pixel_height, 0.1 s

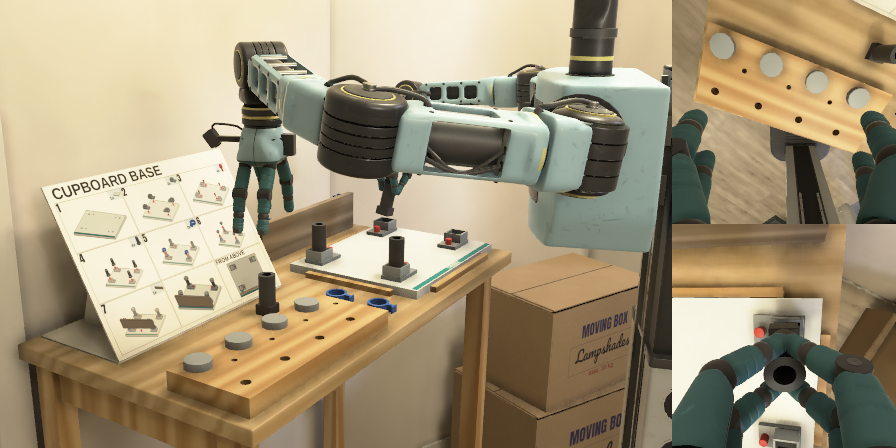R 130 418 1823, -20 98 -5, 53 15 83, 0, tips 20 -3 130, 19 6 131, -19 7 131, -19 -6 131. L -107 305 1145, 0 100 0, 23 0 97, 112, tips 19 66 131, 19 -66 131, -19 -66 131, -19 66 131. Base. Camera 512, 0 27 96, 100 0 0

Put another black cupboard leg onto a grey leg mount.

R389187092500500500500t499511495i500481489m500482491r500519490 L264213208500500500500 B500500500
